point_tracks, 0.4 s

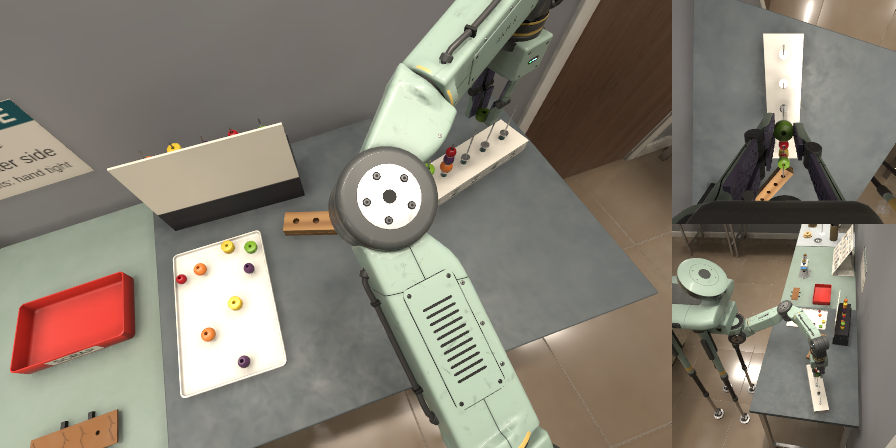R 266 -203 593, 10 47 88, 54 71 -45, 23. Base. Camera 1486, -10 -47 -88
0: (508.8, 44.9, 0.488)
1: (475.8, 101.8, 0.603)
2: (493.9, 115.4, 0.583)
base: (0.000, 0.000, 0.000)

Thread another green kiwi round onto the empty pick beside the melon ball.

0: (499.0, 64.3, 0.513)
1: (469.7, 115.8, 0.627)
2: (485.8, 128.5, 0.608)
